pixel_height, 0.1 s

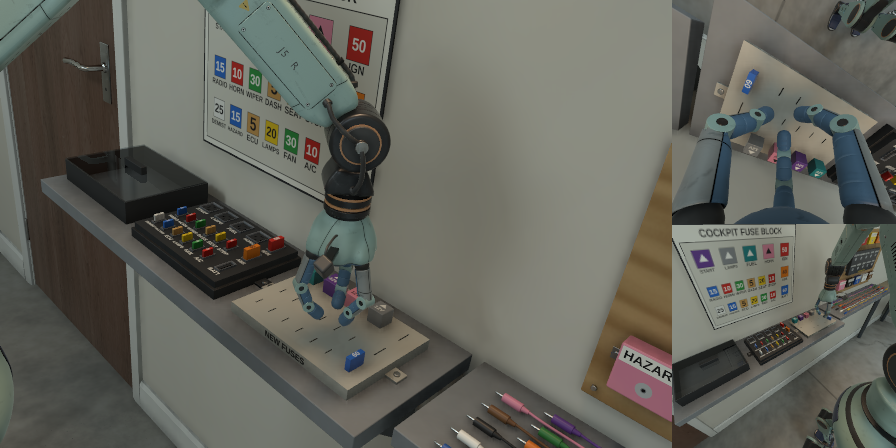R 48 474 701, 0 100 0, -70 0 71, 27, tips 0 -22 146, 18 11 146, -19 11 146. Base. Camera 552, 5 44 90, 99 -11 0

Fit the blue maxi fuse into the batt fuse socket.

R349324075499500500501t500500500i500500500m500500500 B500500500
